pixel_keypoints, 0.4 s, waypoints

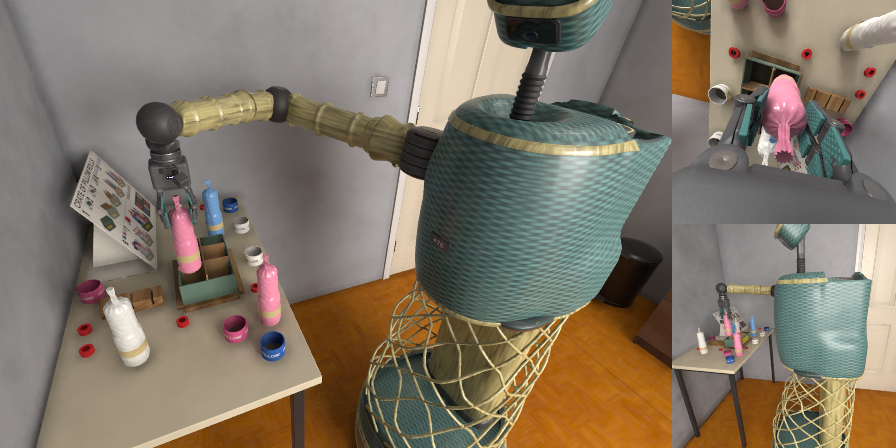R -389 -20 862, -5 85 53, -91 18 -37, 49. Base. Camera 737, 5 -84 -54

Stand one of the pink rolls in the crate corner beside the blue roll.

R335428511358490508332496512 B500500500
